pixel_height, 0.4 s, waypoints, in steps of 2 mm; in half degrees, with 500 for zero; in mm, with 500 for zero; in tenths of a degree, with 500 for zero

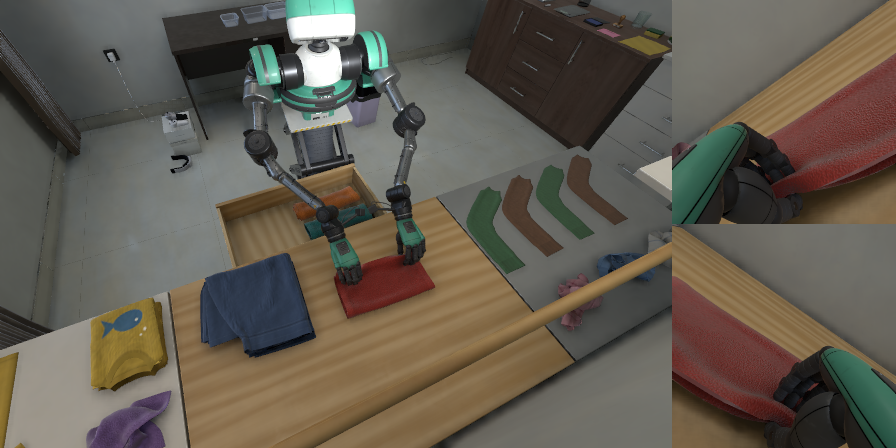R 68 917 487, 19 95 -25, 35 -30 -89, 22, tips 16 26 124, 21 63 126, 4 63 125, -12 62 122, -28 64 109. L 238 916 551, 2 95 -32, -35 30 89, 18, tips 16 -30 125, 21 -62 126, 4 -63 126, -13 -62 122, -28 -66 110. Base. Camera 1738, 1 80 61, 100 -1 0

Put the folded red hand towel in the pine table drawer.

R354276411499500500478t499506500i500491500m500493500r500492500l500490500 L404259411499500499482t500491499i500511499m500509499r500509500l500510500 B500500500
